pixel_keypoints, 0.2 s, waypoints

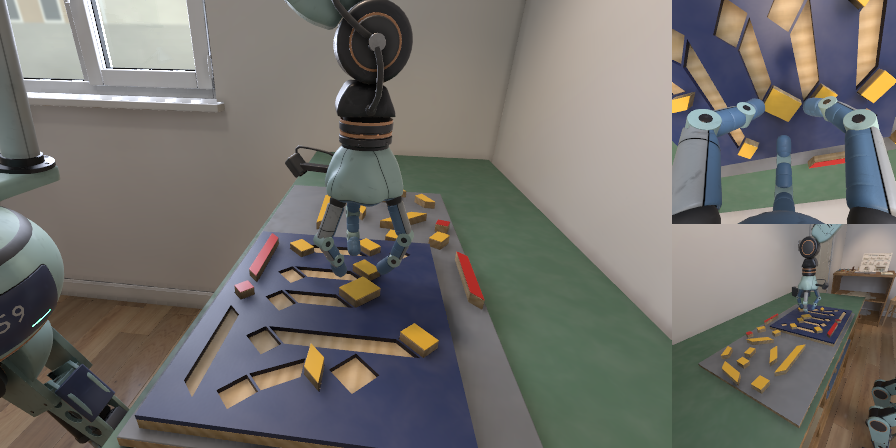R 31 45 467, -2 90 43, 79 -25 56, 47, tips 0 -31 147, 28 16 147, -27 16 147. Base. Camera 324, 2 -90 -43

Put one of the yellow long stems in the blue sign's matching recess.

R527417504502561503541538503i499499500m500500500 B501516502
